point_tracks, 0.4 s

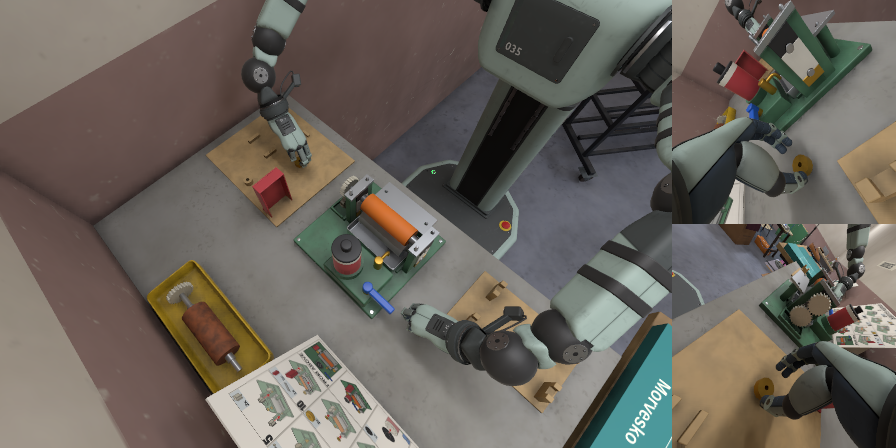R -92 -172 824, 3 42 91, 57 74 -37, 36, tips 12 15 105, 19 64 106, 5 63 105, -8 34 55. L 171 196 645, 4 42 91, 81 52 -28, 36, tips 12 -15 104, 20 -64 105, 6 -63 105, -8 -34 55. Base. Camera 715, -5 -43 -90
0: (290.7, 119.5, 0.716)
1: (292.2, 146.3, 0.835)
2: (304.0, 161.3, 0.814)
3: (0.012, 0.015, 0.105)
4: (0.019, 0.064, 0.106)
5: (0.005, 0.063, 0.105)
6: (-0.008, 0.034, 0.055)
10: (438.3, 313.5, 0.536)
11: (436.1, 333.0, 0.638)
12: (410.8, 315.5, 0.653)
13: (0.012, -0.015, 0.104)
14: (0.020, -0.064, 0.105)
15: (0.006, -0.063, 0.105)
16: (-0.008, -0.034, 0.055)
base: (0.000, 0.000, 0.000)

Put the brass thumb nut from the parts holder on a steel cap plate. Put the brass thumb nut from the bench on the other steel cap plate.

0: (292.1, 126.6, 0.736)
1: (293.4, 151.6, 0.855)
2: (304.9, 166.6, 0.834)
3: (0.013, 0.015, 0.105)
5: (0.005, 0.064, 0.105)
10: (433.8, 317.9, 0.557)
11: (432.4, 336.2, 0.658)
12: (407.9, 319.1, 0.673)
15: (0.006, -0.063, 0.106)
